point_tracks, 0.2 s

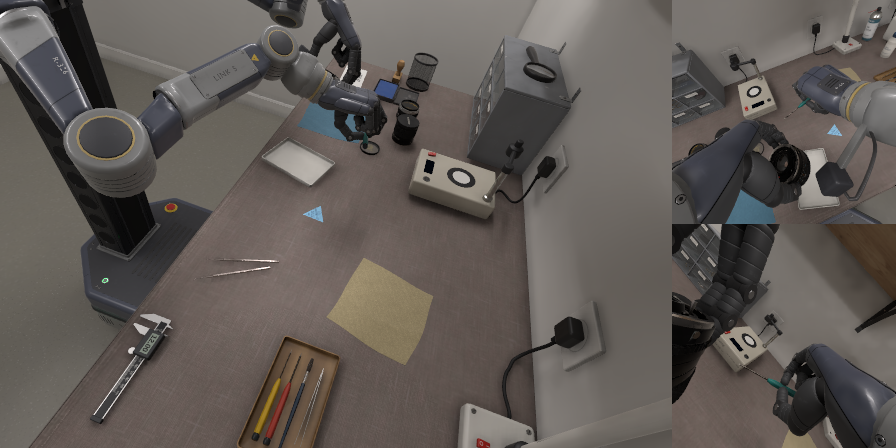R 64 -169 725, 28 73 63, 96 -21 -20, 0, tips 18 35 107, 19 54 109, 7 45 64, -10 43 57, -22 42 52. L -22 -315 764, -47 75 47, -87 -48 -10, 56, tips 15 -13 125, 24 -83 125, 6 -84 125, -10 -43 55, -22 -42 51. Camera 596, 16 -64 -75
0: (351.5, 81.0, 0.650)
1: (361.9, 140.3, 0.727)
2: (371.6, 137.8, 0.723)
3: (0.018, 0.035, 0.107)
4: (0.019, 0.054, 0.109)
5: (0.007, 0.045, 0.064)
6: (-0.010, 0.043, 0.057)
7: (-0.022, 0.042, 0.052)
10: (352.4, 16.7, 0.708)
11: (308.9, 65.0, 0.761)
12: (340.3, 83.7, 0.768)
13: (0.015, -0.013, 0.125)
14: (0.024, -0.083, 0.125)
15: (0.006, -0.084, 0.125)
16: (-0.010, -0.043, 0.055)
17: (-0.022, -0.042, 0.051)

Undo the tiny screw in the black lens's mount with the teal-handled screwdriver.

3: (0.018, 0.040, 0.105)
4: (0.020, 0.050, 0.106)
10: (352.5, 16.3, 0.708)
11: (312.0, 66.5, 0.761)
12: (337.2, 81.5, 0.767)
13: (0.018, -0.035, 0.122)
14: (0.023, -0.073, 0.124)
15: (0.006, -0.073, 0.123)
16: (-0.010, -0.044, 0.055)
17: (-0.021, -0.042, 0.051)
